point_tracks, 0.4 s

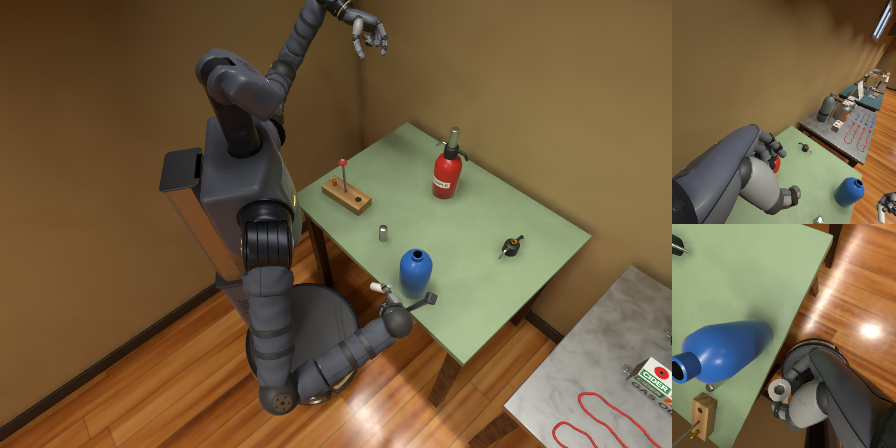R 148 197 1129, -28 -52 81, 42 69 59, 9, tips 15 30 124, 15 64 125, 7 45 62, -10 43 56, -22 42 51. L 107 -498 1115, 17 98 13, -98 18 -1, 29, tips 15 -16 124, 15 -76 126, 7 -44 74, -10 -40 66, -21 -39 59. Base. Camera 1933, -9 -60 -79
0: (402.5, 319.3, 1.032)
1: (383.6, 286.9, 1.120)
2: (387.0, 292.7, 1.137)
3: (0.015, 0.030, 0.124)
4: (0.015, 0.064, 0.125)
5: (0.007, 0.045, 0.062)
6: (-0.010, 0.043, 0.056)
7: (-0.022, 0.042, 0.051)
10: (364.9, 8.9, 1.100)
11: (363.5, 53.5, 1.114)
12: (379.9, 50.6, 1.115)
13: (0.015, -0.016, 0.124)
14: (0.015, -0.076, 0.126)
15: (0.007, -0.044, 0.074)
16: (-0.010, -0.040, 0.066)
17: (-0.021, -0.039, 0.059)
base: (0.000, 0.000, 0.000)

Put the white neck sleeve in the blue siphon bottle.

0: (410.4, 307.1, 1.007)
1: (385.7, 281.0, 1.100)
2: (389.6, 284.1, 1.112)
3: (0.016, 0.040, 0.121)
4: (0.017, 0.053, 0.122)
7: (-0.021, 0.041, 0.051)
13: (0.015, -0.017, 0.124)
14: (0.015, -0.077, 0.125)
17: (-0.020, -0.039, 0.059)
